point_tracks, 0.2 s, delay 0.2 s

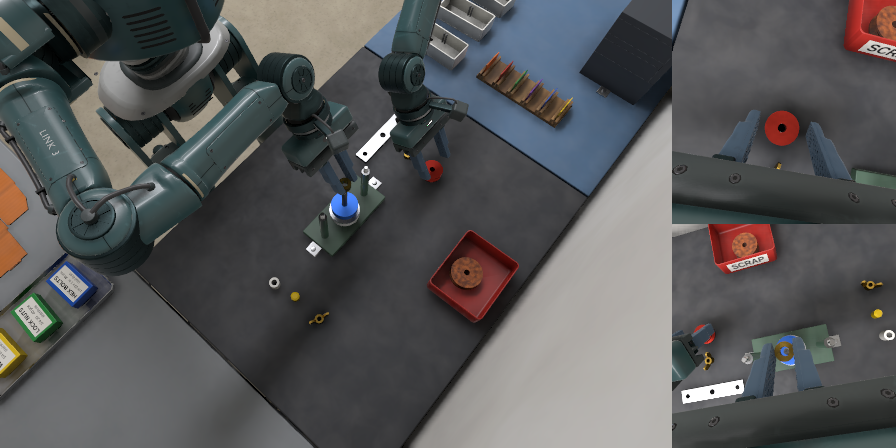R 13 -72 783, 39 61 69, -65 71 -26, 21. L 191 -120 920, 40 62 68, -66 71 -26, 53. Base. Camera 864, -2 -35 -94
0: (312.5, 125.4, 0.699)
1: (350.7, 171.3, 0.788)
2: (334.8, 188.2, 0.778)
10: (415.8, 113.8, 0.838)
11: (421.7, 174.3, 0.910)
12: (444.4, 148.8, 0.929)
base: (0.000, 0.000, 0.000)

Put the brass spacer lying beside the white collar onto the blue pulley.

0: (312.7, 126.5, 0.704)
1: (348.8, 174.1, 0.791)
2: (336.8, 186.8, 0.784)
10: (415.3, 114.8, 0.840)
11: (421.2, 175.1, 0.912)
12: (444.0, 149.4, 0.931)
